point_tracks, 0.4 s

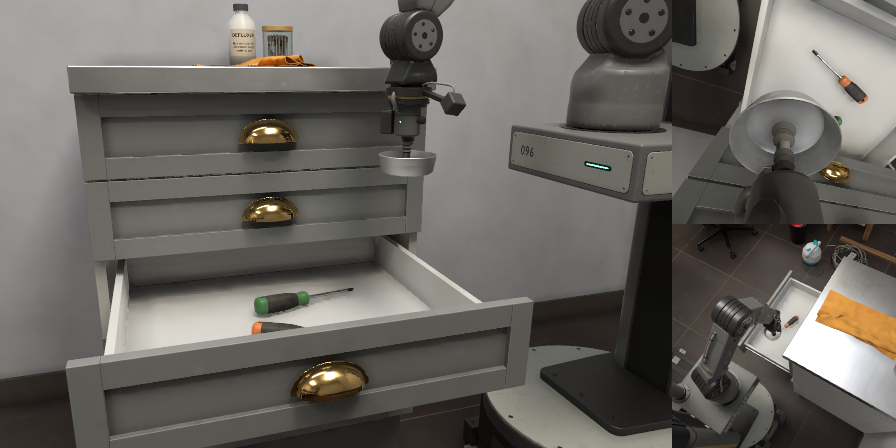R 110 -86 880, 0 96 27, -63 20 -75, 0. Camera 409, 0 -96 -27
0: (407.7, 90.1, 0.848)
1: (408.4, 167.6, 0.887)
2: (401.5, 169.3, 0.872)

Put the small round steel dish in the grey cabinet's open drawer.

0: (404.1, 154.9, 0.873)
1: (404.9, 227.5, 0.913)
2: (398.1, 230.0, 0.898)
